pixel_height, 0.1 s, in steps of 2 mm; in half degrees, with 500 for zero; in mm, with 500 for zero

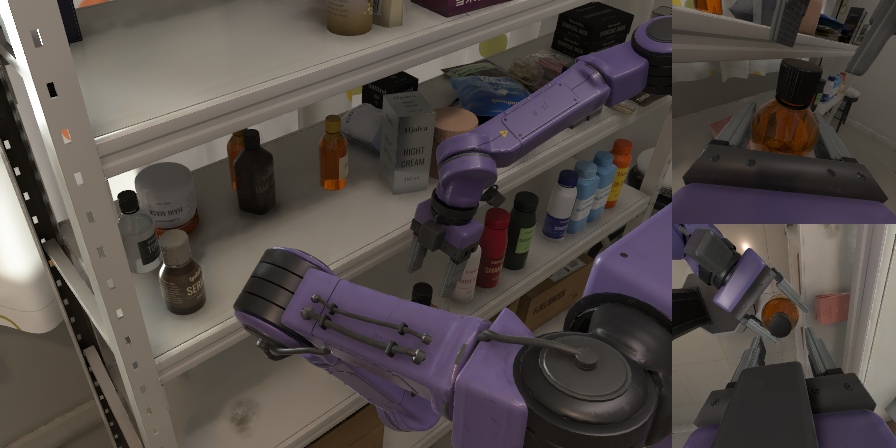R 155 688 734, -14 99 -4, -67 -7 73, 58. L 144 778 740, 18 14 97, 98 0 -18, 75. Camera 1605, 0 62 78, 100 0 0

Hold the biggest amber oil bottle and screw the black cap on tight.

R449253470511501518500 L412299433501490500490
